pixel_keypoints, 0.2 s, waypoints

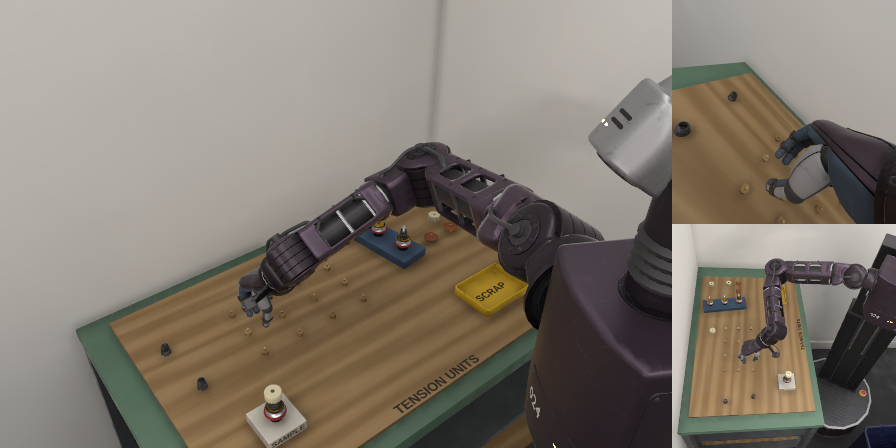R -133 158 1070, 2 81 59, -65 -43 62, 25, tips 13 20 105, 20 58 105, 6 58 106, -8 34 55, -18 33 50. Base. Camera 837, -2 -81 -58

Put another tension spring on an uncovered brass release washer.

R386583471406674473386653473t500500500i500501500m500500500r500500500l500500499 B500500500
